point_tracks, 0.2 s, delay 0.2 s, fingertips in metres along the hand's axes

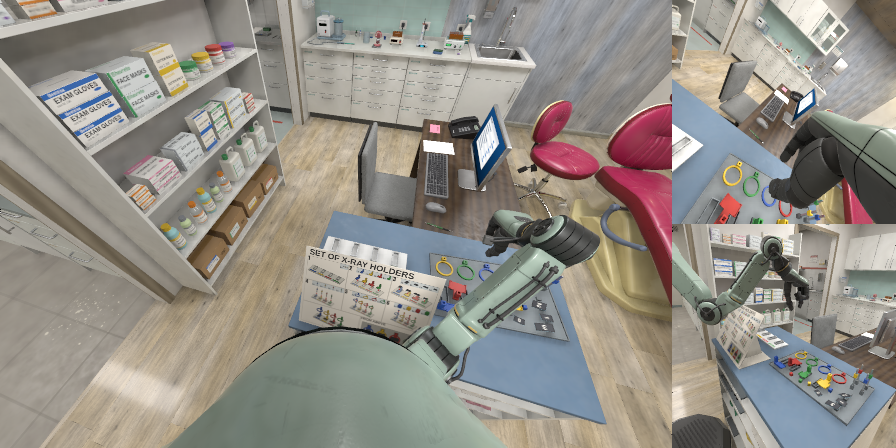R 436 57 677, 9 57 82, 29 -80 52, 18, tips 19 30 149, 20 81 150, 8 52 90, -13 48 80. Base. Camera 885, 0 -64 -77
0: (510.6, 218.2, 0.579)
1: (489.3, 248.7, 0.668)
2: (488.6, 237.5, 0.687)
3 thumb: (0.019, 0.030, 0.149)
4 index: (0.020, 0.081, 0.150)
5 middle: (0.008, 0.052, 0.090)
6 ring: (-0.013, 0.048, 0.080)
base: (0.000, 0.000, 0.000)

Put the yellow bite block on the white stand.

0: (539.0, 226.6, 0.602)
1: (510.2, 255.6, 0.688)
2: (515.9, 247.9, 0.703)
4 index: (0.020, 0.082, 0.150)
5 middle: (0.008, 0.052, 0.091)
6 ring: (-0.014, 0.048, 0.081)
